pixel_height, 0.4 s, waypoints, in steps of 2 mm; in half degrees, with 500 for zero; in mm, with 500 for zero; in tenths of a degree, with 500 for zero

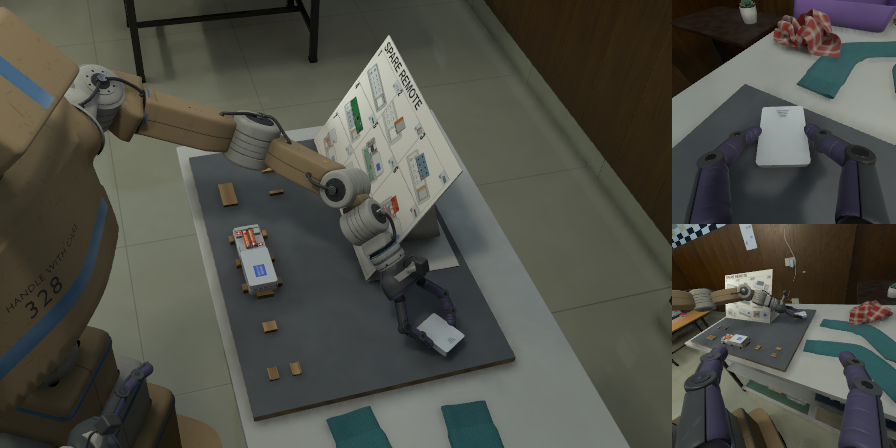R -160 945 540, 66 31 68, 65 21 -73, 126, tips 0 -74 146, 0 74 147. L 246 1159 844, 59 57 -56, -68 -2 -73, 47, tips 0 31 146, 0 -33 146. Base. Camera 2006, 4 73 69, 100 -5 0

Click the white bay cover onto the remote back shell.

R173413530500500500500 L393302449487522520485t500472490i500541483 B500500500
